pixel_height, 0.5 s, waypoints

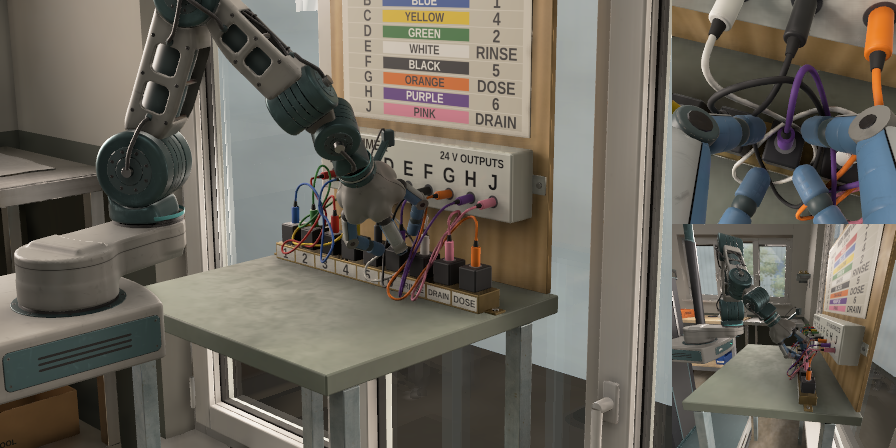R 84 435 1748, 35 76 54, 31 45 -84, 37, tips 0 -33 158, 32 0 158, 0 23 155, -30 0 158. Base. Camera 523, -1 23 97, 100 2 0

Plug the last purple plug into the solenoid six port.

R373209143493502507500t500504500i497500500m500506503r500500500 B500500500
